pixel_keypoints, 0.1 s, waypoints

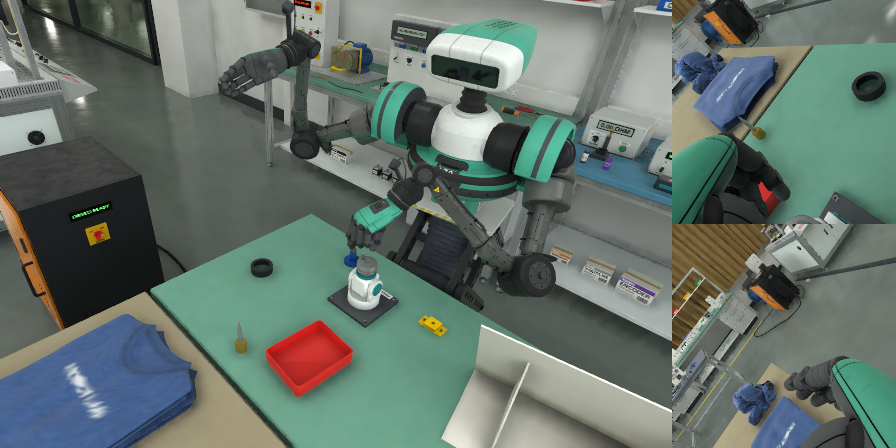R -197 -332 981, -7 69 -72, -99 7 16, 96, tips 15 -12 123, 21 106 124, 4 106 125, -13 107 122, -28 104 102. L 65 54 1019, -11 83 54, 95 -8 31, 19, tips 15 -24 125, 15 -71 125, 7 -43 74, -10 -40 66, -22 -39 59. Base. Camera 763, 5 -84 -55

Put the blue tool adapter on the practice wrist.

R423248500437276500389285500 L542446519536514507518507517t500500500i500499500m500500500r500500499l501500500 B501500500
